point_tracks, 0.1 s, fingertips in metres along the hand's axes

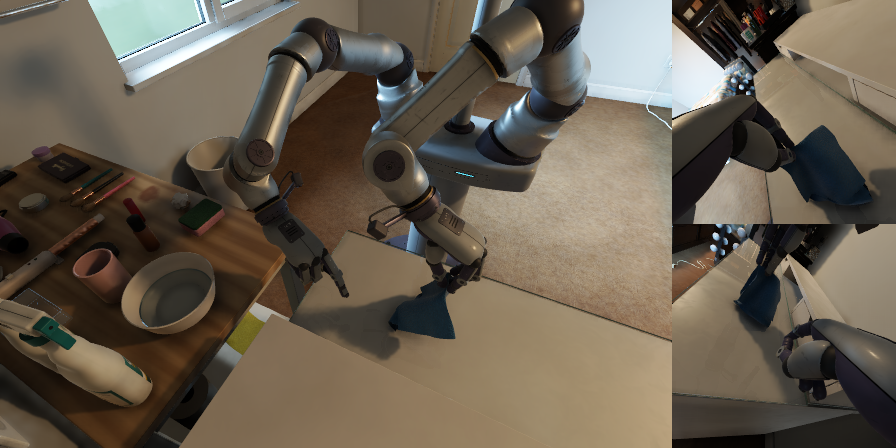R -41 109 668, 14 75 64, 66 41 -63, 0, tips 36 86 104, 29 124 133, 6 28 83, -11 25 77. L 199 103 577, 13 72 68, -87 -25 43, 0, tips 17 -41 138, 23 -57 138, 5 -56 139, -12 -53 134. Camera 1358, -5 -69 -73
0: (302.6, 233.1, 0.591)
1: (311.7, 274.1, 0.674)
2: (317.9, 279.1, 0.662)
3 thumb: (0.036, 0.086, 0.104)
4 index: (0.029, 0.124, 0.133)
5 middle: (0.006, 0.028, 0.083)
6 ring: (-0.011, 0.025, 0.077)
10: (457.2, 234.0, 0.495)
11: (442.7, 279.8, 0.581)
12: (454.3, 283.5, 0.572)
13 thumb: (0.017, -0.041, 0.138)
14 index: (0.023, -0.057, 0.138)
15 middle: (0.005, -0.056, 0.139)
16 ring: (-0.012, -0.053, 0.134)

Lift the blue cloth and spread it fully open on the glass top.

0: (302.6, 233.1, 0.591)
1: (311.7, 274.1, 0.674)
2: (317.9, 279.2, 0.662)
5 middle: (0.005, 0.028, 0.083)
10: (464.6, 237.7, 0.493)
11: (449.7, 283.2, 0.579)
12: (461.4, 287.0, 0.570)
13 thumb: (0.021, -0.074, 0.123)
14 index: (0.021, -0.038, 0.130)
15 middle: (0.005, -0.044, 0.133)
16 ring: (-0.012, -0.052, 0.134)
